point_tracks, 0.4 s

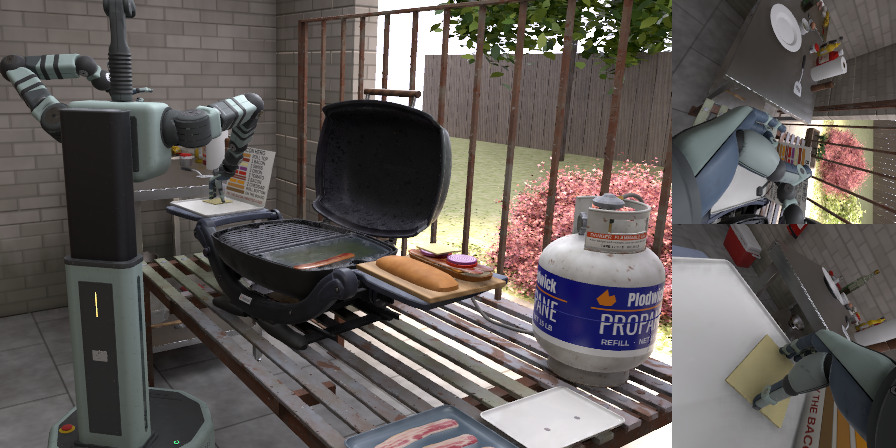R -466 -102 2473, -4 97 25, -71 -20 67, 67, tips 12 -2 105, 17 76 108, 4 79 106, -10 83 102. L -685 -459 2308, 84 -12 54, 36 -61 -71, 39, tips 12 -4 104, 13 -74 105, 6 -37 62, -8 -34 55. Base. Camera 772, 2 -97 -24
0: (215.4, 166.6, 2.443)
1: (222.3, 199.0, 2.444)
2: (209.3, 195.0, 2.503)
3: (0.012, -0.002, 0.105)
4: (0.017, 0.076, 0.108)
5: (0.004, 0.079, 0.106)
6: (-0.010, 0.083, 0.102)
10: (113.5, 97.8, 2.243)
11: (148.4, 91.0, 2.287)
12: (145.9, 103.2, 2.328)
13: (0.012, -0.004, 0.104)
14: (0.013, -0.074, 0.105)
15: (0.006, -0.037, 0.062)
16: (-0.008, -0.034, 0.055)
base: (0.000, 0.000, 0.000)

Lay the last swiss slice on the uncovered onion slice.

0: (215.7, 166.6, 2.442)
1: (223.6, 199.3, 2.438)
2: (208.6, 194.8, 2.506)
3: (0.012, -0.014, 0.101)
4: (0.017, 0.094, 0.102)
5: (0.004, 0.094, 0.103)
6: (-0.010, 0.094, 0.100)
10: (113.9, 97.9, 2.245)
11: (148.7, 91.2, 2.289)
12: (146.2, 103.3, 2.330)
13: (0.012, -0.003, 0.105)
14: (0.013, -0.075, 0.105)
